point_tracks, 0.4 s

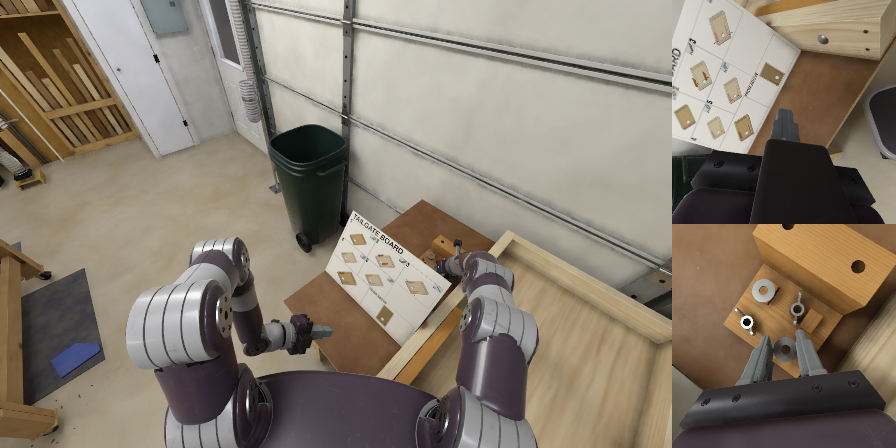R 434 188 1037, 3 26 97, 100 5 -5, 34. L -29 326 765, 79 17 59, -26 96 7, 0. Base. Camera 930, 0 -69 -73
0: (452.5, 265.8, 0.922)
1: (433.7, 268.2, 1.039)
2: (447.0, 268.9, 1.036)
10: (290.2, 333.8, 0.695)
11: (324.6, 333.4, 0.766)
12: (326.3, 327.3, 0.765)
base: (0.000, 0.000, 0.000)

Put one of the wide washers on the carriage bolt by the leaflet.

0: (456.2, 261.3, 0.893)
1: (438.1, 264.5, 1.010)
2: (448.2, 265.0, 1.008)
10: (290.0, 334.1, 0.694)
11: (324.4, 333.5, 0.766)
12: (326.2, 327.4, 0.764)
